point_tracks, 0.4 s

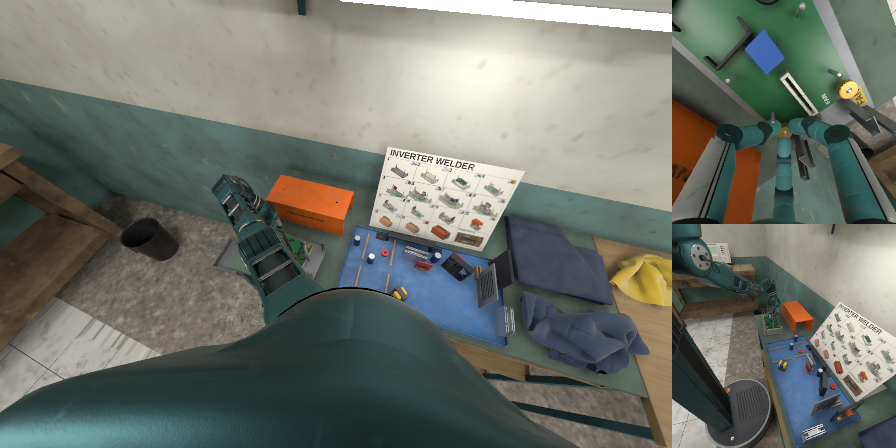R -253 23 835, -8 51 86, -100 -6 -6, 11, tips 0 -13 151, 13 7 151, -12 7 151. Base. Camera 754, 0 -54 -84
0: (260.4, 211.3, 0.732)
1: (271.2, 229.3, 0.836)
2: (262.8, 228.8, 0.834)
3: (0.000, -0.013, 0.151)
4: (0.013, 0.007, 0.151)
5: (-0.012, 0.007, 0.151)
base: (0.000, 0.000, 0.000)

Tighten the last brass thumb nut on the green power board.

0: (260.0, 211.0, 0.730)
1: (270.3, 229.0, 0.834)
2: (263.0, 228.5, 0.833)
